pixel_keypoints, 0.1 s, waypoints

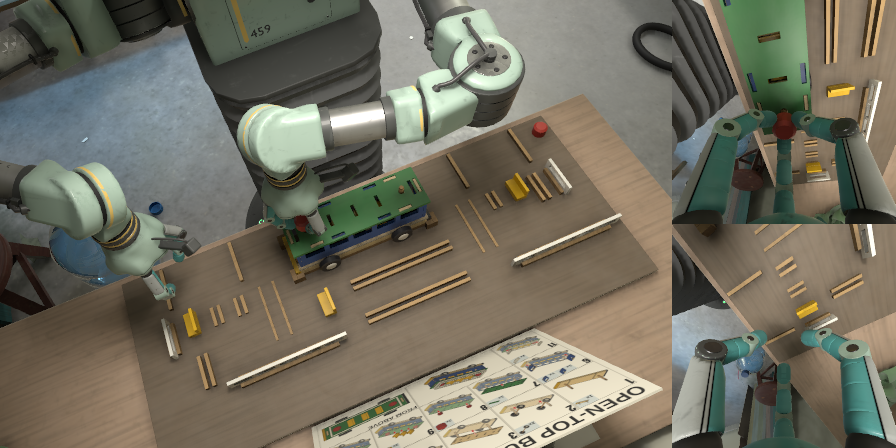R -278 75 826, 9 44 89, -61 74 -30, 46, tips 0 -31 147, 27 16 147, -27 15 146. L -56 -7 862, 9 43 90, 67 64 -38, 21, tips 0 18 146, 16 -9 146, -17 -10 146. Base. Camera 914, -9 -44 -89

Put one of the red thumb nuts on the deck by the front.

R295523500343543501313593499t500500500i501500500m500501500 L456443513473503514462488508t500491496i488507493m513507493 B500501500
